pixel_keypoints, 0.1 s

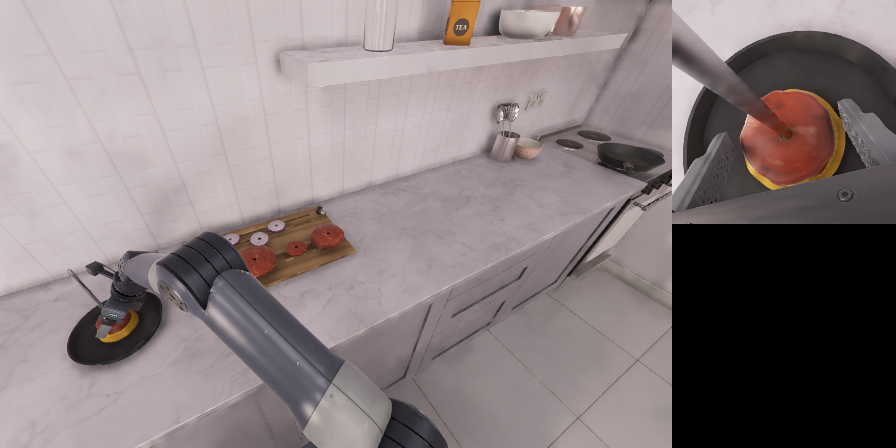R -580 240 720, -64 65 42, -12 -62 77, 86. Base. Camera 701, 0 -77 -63

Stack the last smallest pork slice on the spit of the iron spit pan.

R291597496266663496286609497 B500500500
